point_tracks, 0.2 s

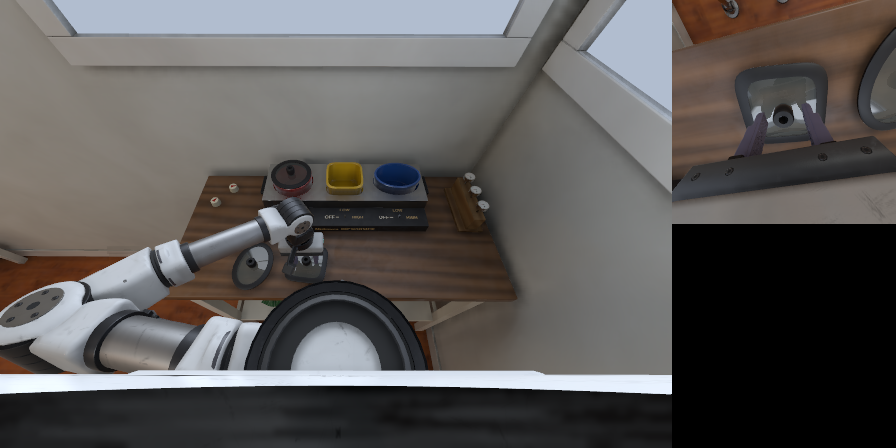R -89 106 674, 0 55 84, -100 1 -1, 49. Base. Head 0 57. Camera 1455, 0 -54 -84
0: (299.7, 238.9, 0.574)
1: (316.5, 258.5, 0.674)
2: (293.3, 258.7, 0.674)
base: (0.000, 0.000, 0.000)
head: (0.001, 0.996)

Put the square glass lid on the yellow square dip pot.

0: (299.7, 238.8, 0.573)
1: (309.7, 258.5, 0.674)
2: (300.0, 258.6, 0.674)
